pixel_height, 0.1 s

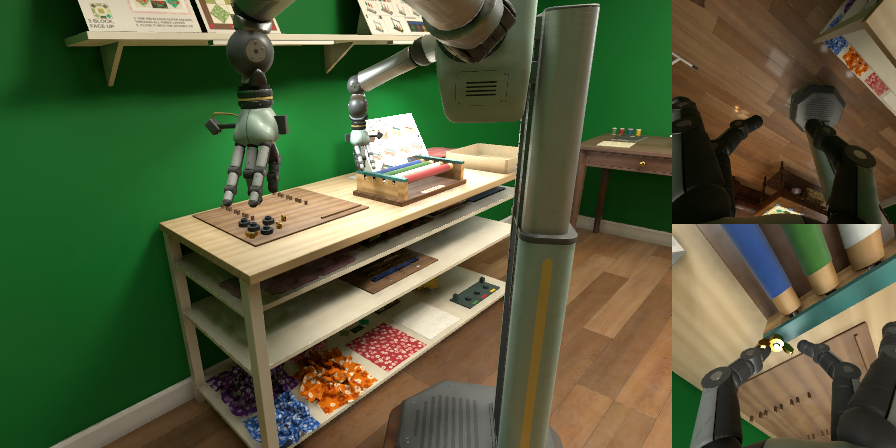R 80 378 1724, 0 100 -2, 25 -2 -97, 30, tips 0 -25 145, 23 102 129, 0 23 147, -23 103 129. L -139 203 766, 0 100 0, 26 0 97, 50, tips 0 35 145, 23 -98 133, 0 -33 147, -23 -99 133. Base. Camera 503, -2 34 94, 100 5 0

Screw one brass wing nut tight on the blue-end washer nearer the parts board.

R360165124500533499497t500499500i500500500m500495500r500500500 L264189300t500500500i500496497m500500500r500496497 B500500500
